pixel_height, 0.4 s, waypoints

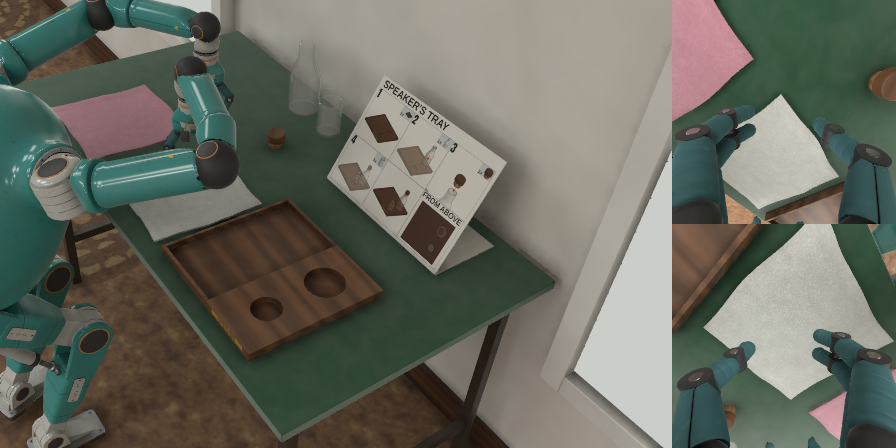R -238 1090 1491, -1 100 0, -100 -1 3, 64, tips 0 -41 146, 12 40 147, -12 40 147. L -234 1092 1713, 0 100 0, 100 0 -2, 64, tips 0 41 145, 12 -40 146, -12 -40 146. Base. Camera 1208, 6 64 76, 100 -9 0

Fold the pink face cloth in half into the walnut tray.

R193160119500500500501t500501500i500500500m500500500 L206111116500500500501t500499500i500500500m500500500 B495499634
